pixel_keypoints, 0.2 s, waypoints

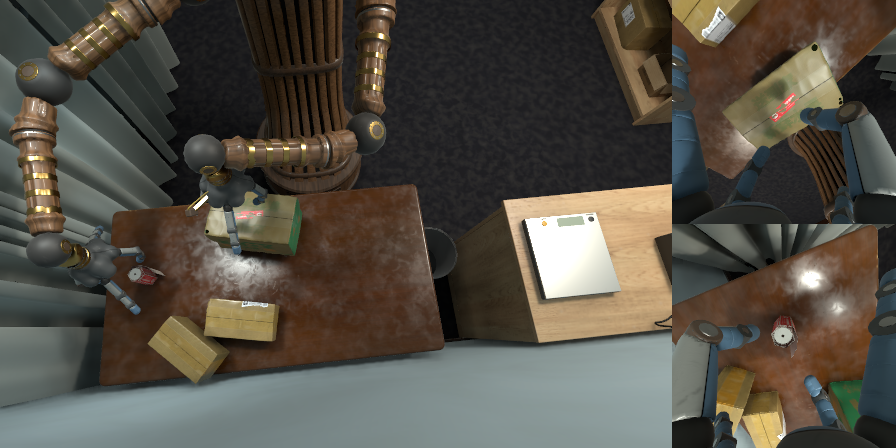R -664 140 1090, -1 28 96, 85 -50 15, 99, tips 0 -59 179, 146 0 158, 0 59 178, -145 0 158. L -274 -64 1009, 0 29 96, -100 5 -2, 70, tips 0 45 179, 145 0 158, 0 -45 179, -144 0 160. Camera 1267, 0 -28 -96

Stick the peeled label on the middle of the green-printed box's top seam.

R260556500266582499304550501t500500500i500500500m500500500r499500499 L391441497386466497420464497t500500500i500500500m500500500r497500497
